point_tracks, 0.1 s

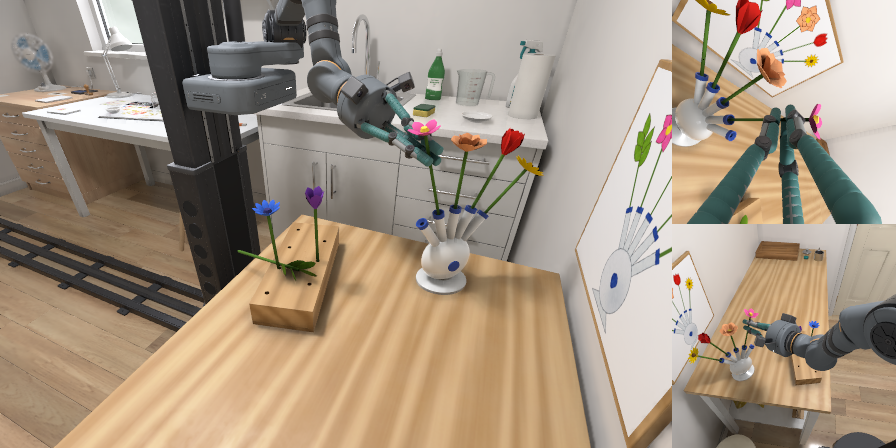R 152 -110 547, 56 64 -53, 32 -76 -57, 10. Base. Camera 464, 0 -85 -52
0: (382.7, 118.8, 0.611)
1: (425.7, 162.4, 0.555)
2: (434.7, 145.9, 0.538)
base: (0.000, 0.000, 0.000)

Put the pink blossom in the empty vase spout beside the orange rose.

0: (385.2, 131.2, 0.625)
1: (427.5, 174.7, 0.569)
2: (436.1, 159.6, 0.552)
